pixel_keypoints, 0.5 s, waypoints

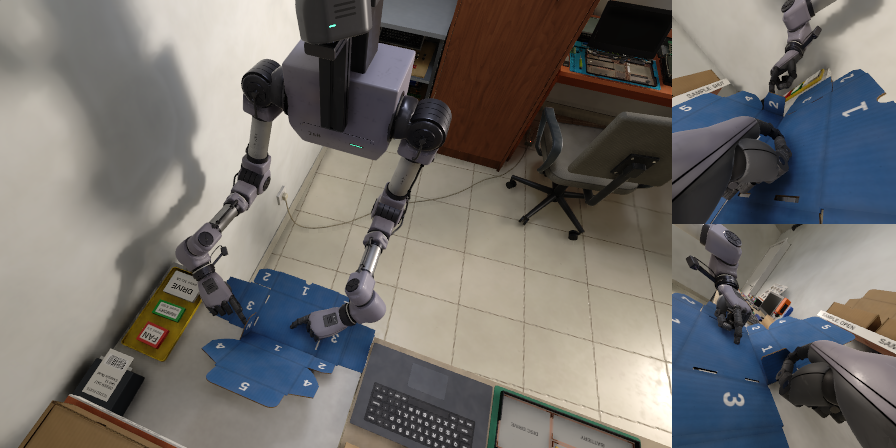R -307 265 1088, 24 79 56, 53 38 -76, 0, tips 33 78 94, 26 110 121, 5 40 64, -11 37 59, -27 36 54. L -73 324 1117, -36 57 74, 91 4 42, 0, tips 32 -78 95, 26 -110 121, 5 -40 64, -11 -37 59, -27 -36 55. Base. Camera 1921, 1 -54 -84

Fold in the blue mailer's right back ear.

R396608505411644505414650505t500500501i500501500m500500500r500500500l500500500 L489632505480654506474654507t500500500i499514504m500500500r500500500l500500501 B500500500
